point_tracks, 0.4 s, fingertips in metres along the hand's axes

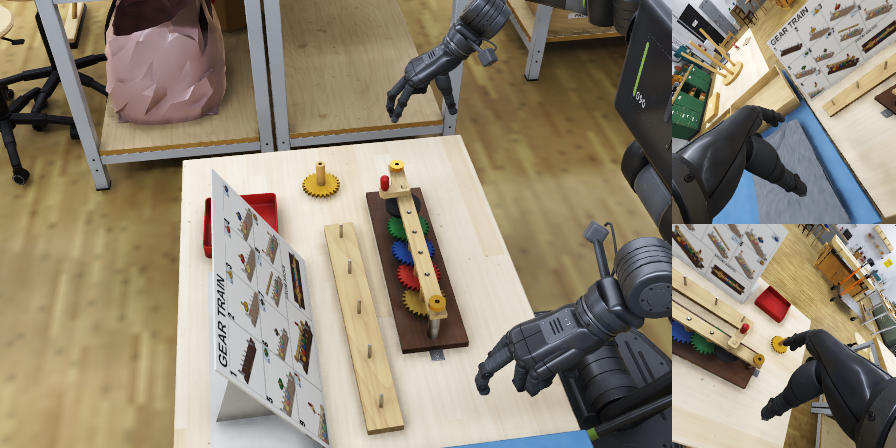R 173 -221 1458, 2 71 70, -99 10 -7, 96, tips 15 -12 123, 24 105 124, 6 106 125, -10 40 66, -21 39 60. L 250 199 966, 1 72 70, 99 -10 8, 96, tips 15 12 123, 24 -105 124, 6 -106 125, -10 -40 66, -21 -39 60. Base. Camera 1084, -2 -72 -70
0: (426.5, 58.3, 1.374)
1: (451.1, 108.5, 1.463)
2: (393.4, 113.6, 1.454)
3 thumb: (0.015, -0.012, 0.123)
4 index: (0.024, 0.105, 0.124)
5 middle: (0.006, 0.106, 0.125)
6 ring: (-0.010, 0.040, 0.066)
7 little: (-0.021, 0.039, 0.060)
10: (543.0, 317.6, 0.882)
11: (569.2, 370.0, 0.971)
12: (483.1, 380.2, 0.961)
13 thumb: (0.015, 0.012, 0.123)
14 index: (0.024, -0.105, 0.124)
15 middle: (0.006, -0.106, 0.125)
16 ring: (-0.010, -0.040, 0.066)
17 little: (-0.021, -0.039, 0.060)
base: (0.000, 0.000, 0.000)

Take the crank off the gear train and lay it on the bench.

0: (425.1, 62.4, 1.371)
1: (446.0, 115.0, 1.453)
2: (396.1, 115.1, 1.456)
3 thumb: (0.015, 0.000, 0.124)
4 index: (0.024, 0.089, 0.125)
5 middle: (0.006, 0.093, 0.125)
10: (529.1, 305.7, 0.914)
11: (551.0, 371.2, 0.986)
12: (477.9, 353.7, 1.008)
13 thumb: (0.015, 0.000, 0.124)
14 index: (0.024, -0.089, 0.125)
15 middle: (0.006, -0.093, 0.125)
16 ring: (-0.010, -0.041, 0.067)
